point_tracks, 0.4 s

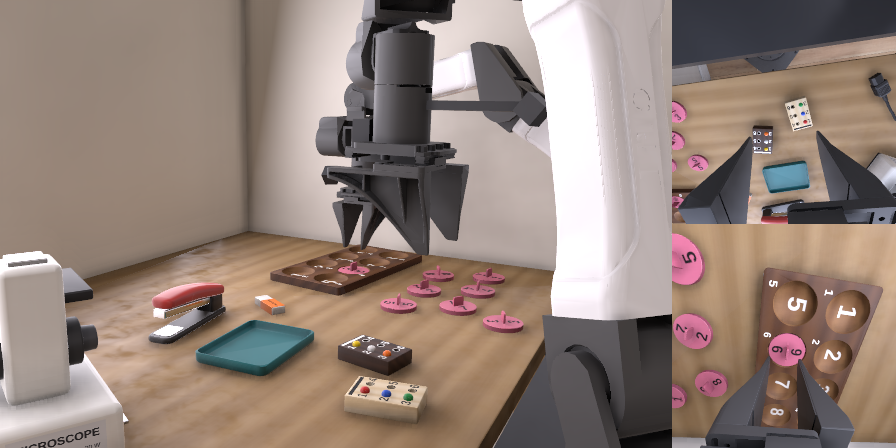R 32 31 1112, 0 98 19, -84 -10 53, 32. L 101 12 635, -2 98 19, -51 15 -85, 75. Camera 312, 1 -98 -19
0: (353.6, 172.0, 1.089)
1: (366.4, 242.5, 1.099)
2: (340.7, 239.0, 1.126)
10: (443.4, 112.0, 0.612)
11: (418.1, 243.3, 0.595)
12: (453.9, 227.0, 0.675)

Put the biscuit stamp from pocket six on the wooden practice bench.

0: (352.2, 173.6, 1.092)
1: (364.5, 244.0, 1.101)
2: (339.7, 240.2, 1.130)
10: (443.4, 112.0, 0.612)
11: (418.1, 243.3, 0.595)
12: (453.8, 227.0, 0.675)
